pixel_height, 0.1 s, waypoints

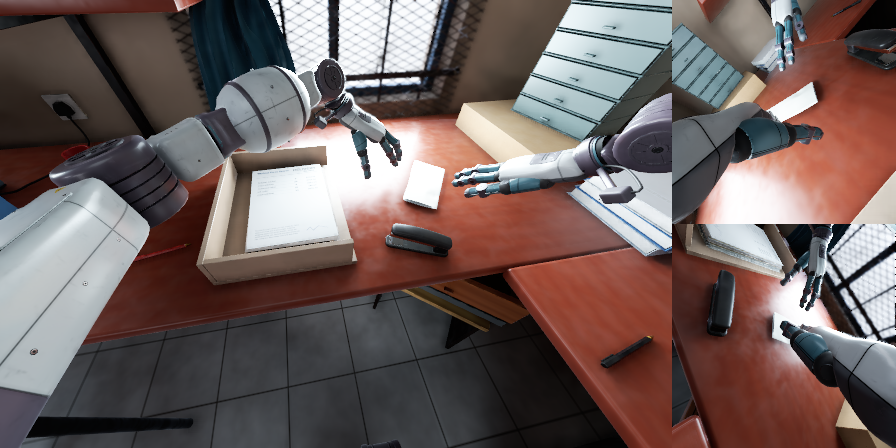R 402 374 377, 23 97 7, -64 9 76, 35, tips 73 128 92, 38 177 119, 6 190 126. L 96 399 612, 7 98 16, -99 5 10, 69, tips 94 -62 135, 32 -146 146, 6 -157 148. Camera 457, 0 75 66, 100 0 0

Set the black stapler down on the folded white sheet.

R505207082500500500501t500500499i500500500m501500500 L366160057500501499550t428577517i498516507m500526506
